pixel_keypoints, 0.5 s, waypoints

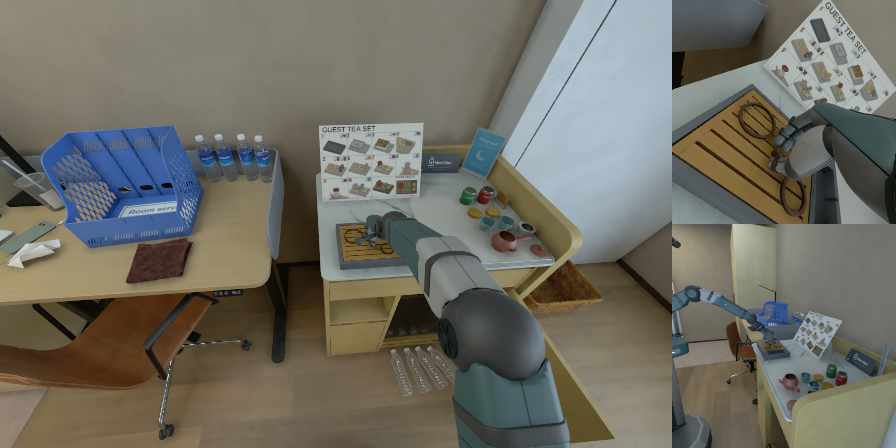R 119 54 843, 0 65 76, -8 -76 65, 20, tips 15 30 124, 24 64 125, 6 65 125. Base. Head 60 45. Camera 692, 1 -70 -71

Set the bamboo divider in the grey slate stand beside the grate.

R543481492540526490537508498t500499500i500501500m500500500 B500500500 E499500
